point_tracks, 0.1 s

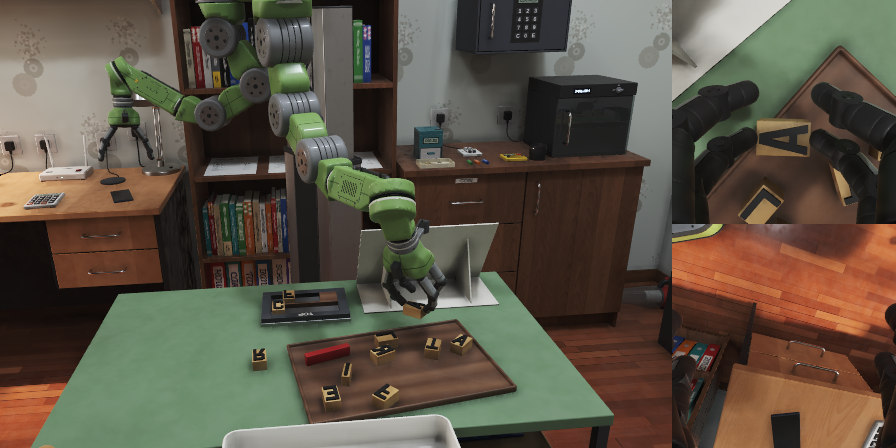R -656 -213 1807, -2 97 24, -91 8 -40, 126, tips 18 -74 147, 18 74 147, -18 74 147, -18 -74 147. L 165 146 1157, 27 73 63, 81 18 -56, 33, tips 18 25 147, 18 -24 147, -18 -27 148, -18 27 147. Base. Camera 619, -2 -94 -35
0: (122.7, 115.8, 1.779)
1: (149.5, 154.1, 1.836)
2: (100.0, 155.5, 1.778)
3: (0.018, -0.074, 0.147)
4: (0.018, 0.074, 0.147)
5: (-0.018, 0.074, 0.147)
6: (-0.018, -0.074, 0.147)
10: (405.7, 253.8, 1.082)
11: (429.2, 299.0, 1.142)
12: (405.6, 292.5, 1.172)
13: (0.018, 0.025, 0.147)
14: (0.018, -0.024, 0.147)
15: (-0.018, -0.027, 0.148)
16: (-0.018, 0.027, 0.147)
base: (0.000, 0.000, 0.000)

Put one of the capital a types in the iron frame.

0: (122.5, 115.9, 1.779)
1: (149.4, 154.2, 1.836)
2: (99.9, 155.6, 1.778)
10: (381.3, 245.1, 1.096)
11: (402.5, 288.0, 1.165)
12: (377.8, 283.3, 1.188)
13: (0.018, 0.024, 0.147)
14: (0.018, -0.025, 0.147)
15: (-0.018, -0.023, 0.147)
16: (-0.018, 0.023, 0.146)
